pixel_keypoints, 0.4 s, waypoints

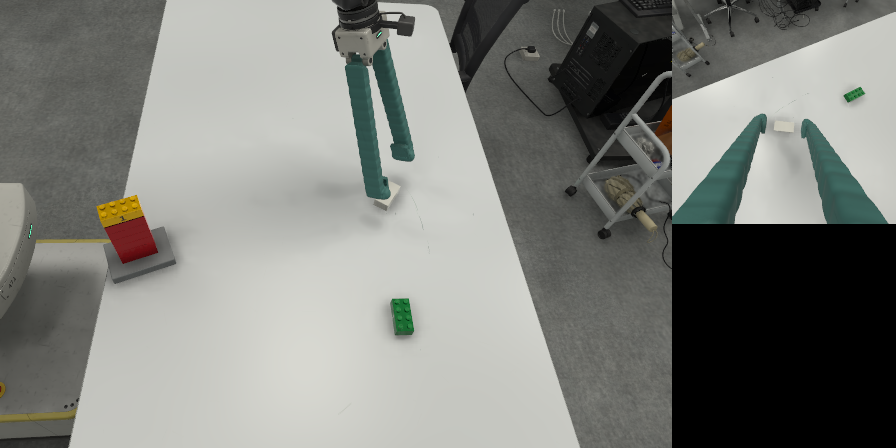R 110 -111 993, 23 69 69, -48 70 -53, 93. Camera 825, 10 -57 -82

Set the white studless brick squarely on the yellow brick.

R543381546562425539542473547
